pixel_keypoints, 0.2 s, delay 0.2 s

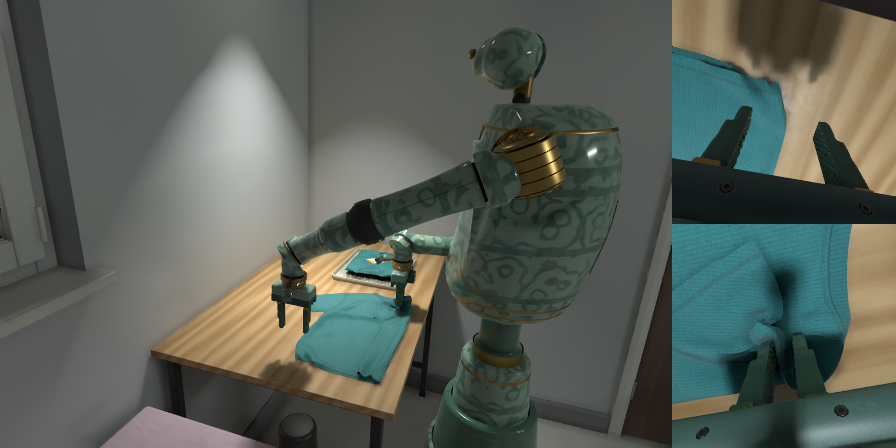R 217 261 1437, -1 95 30, 34 -28 90, 18. L -114 274 1147, -3 95 30, -94 -13 33, 60. Base. Camera 704, 2 -95 -30

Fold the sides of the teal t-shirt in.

R564562499562615502564609496 L457589500444645500471654500
